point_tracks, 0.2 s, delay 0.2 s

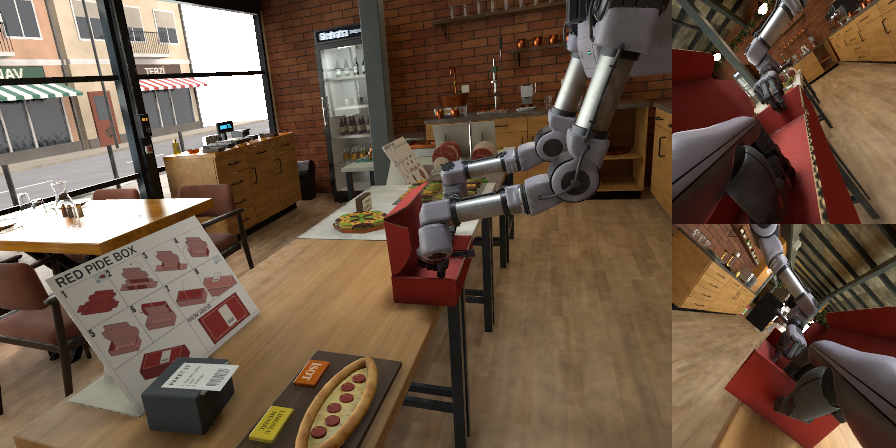R 347 59 1483, -12 98 -12, -38 -16 -91, 14, tips 14 42 125, 23 70 125, 5 70 125, -12 43 56, -28 40 51. L 282 144 1318, 14 82 55, -8 56 -82, 0, tips 22 -44 80, 21 -50 125, 5 -44 75, -11 -40 66, -27 -37 59. Base. Camera 1339, -11 -96 -27
0: (452.1, 204.0, 1.497)
1: (449.3, 243.1, 1.498)
2: (447.5, 241.7, 1.467)
3: (0.014, 0.042, 0.125)
4: (0.023, 0.070, 0.125)
5: (0.005, 0.070, 0.125)
6: (-0.012, 0.043, 0.056)
7: (-0.028, 0.040, 0.051)
10: (437.6, 240.5, 1.252)
11: (439.0, 278.3, 1.309)
12: (438.3, 273.5, 1.326)
13: (0.022, -0.044, 0.080)
14: (0.021, -0.050, 0.125)
15: (0.005, -0.044, 0.075)
16: (-0.011, -0.040, 0.066)
17: (-0.027, -0.037, 0.059)
base: (0.000, 0.000, 0.000)

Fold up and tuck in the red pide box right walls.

0: (451.0, 204.6, 1.469)
1: (449.4, 243.3, 1.490)
2: (448.4, 244.1, 1.472)
3: (0.022, 0.080, 0.103)
4: (0.022, 0.056, 0.121)
5: (0.005, 0.055, 0.118)
7: (-0.028, 0.041, 0.051)
10: (441.0, 245.3, 1.256)
11: (442.4, 283.2, 1.312)
12: (441.6, 278.5, 1.329)
13: (0.021, -0.044, 0.080)
14: (0.022, -0.059, 0.127)
15: (0.005, -0.044, 0.074)
